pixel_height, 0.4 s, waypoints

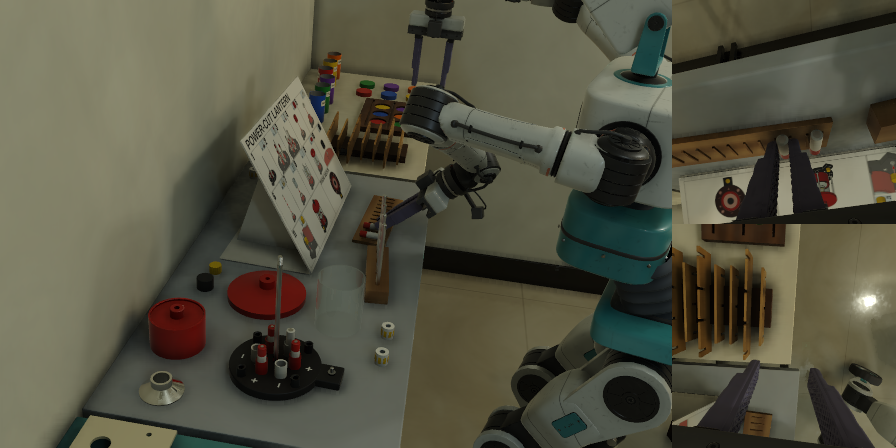R 273 580 1829, 0 100 0, 97 0 -25, 58. L 161 791 1468, -71 68 19, -25 1 -97, 13. Base. Camera 819, 3 48 88, 100 -7 0

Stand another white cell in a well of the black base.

R428081239500500500500 L381212059499499500487 B500500500
